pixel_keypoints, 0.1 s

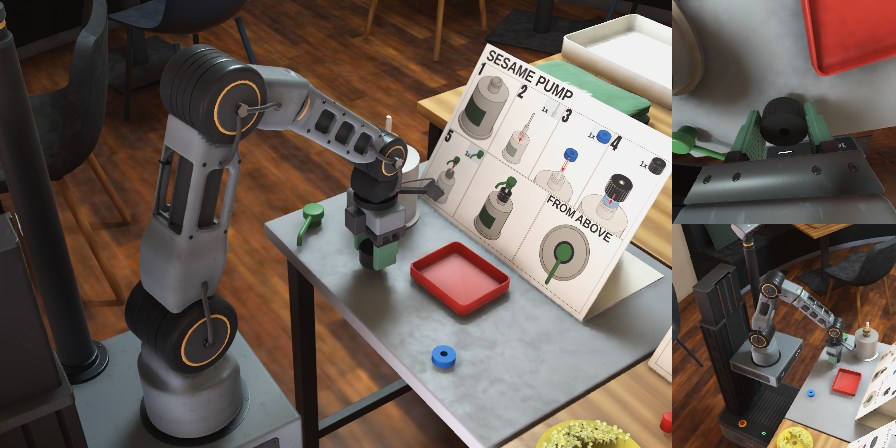R 64 42 1347, 2 80 60, 49 52 -70, 49. Base. Camera 885, -1 -80 -60

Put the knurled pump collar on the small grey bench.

R540460508529535505548563510 B500500500
